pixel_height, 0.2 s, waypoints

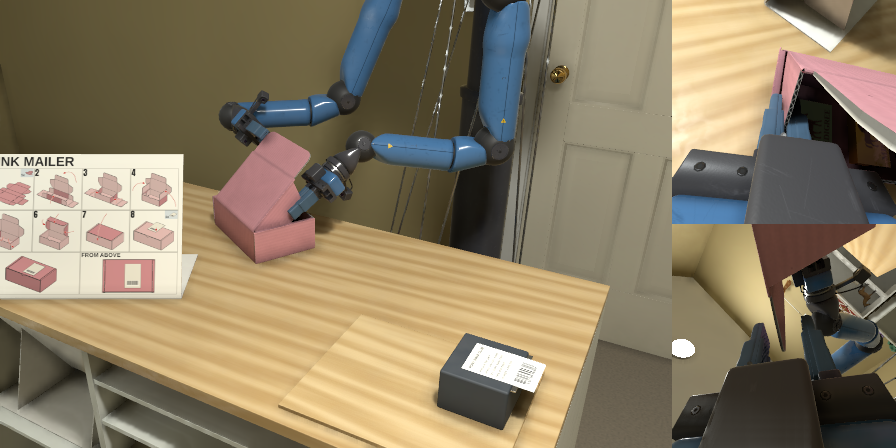R -167 525 1565, 52 0 -85, 57 74 35, 36. L -97 632 1369, -71 55 -44, -54 -2 84, 6. Base. Camera 737, 0 44 90, 100 0 0

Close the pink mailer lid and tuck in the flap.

R268138212500500500464 L292210105500500501494 B500500500
